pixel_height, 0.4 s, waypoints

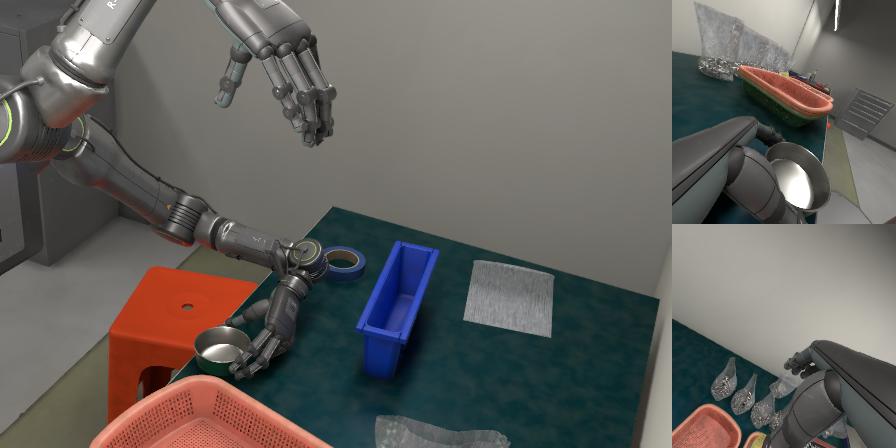R -40 435 977, 0 100 0, 87 0 -49, 114, tips 18 -13 147, 25 124 148, 5 125 149, -15 125 145, -33 123 122. L -115 1139 1403, -79 56 -27, -32 0 95, 114, tips 18 12 147, 28 -123 149, 7 -124 149, -12 -48 78, -25 -46 71. Camera 1170, 4 51 86, 100 -8 0

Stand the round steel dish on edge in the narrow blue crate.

R272110735500500500500 L230347031500500500485t500495501i500504501m500516500r501500500l501500500
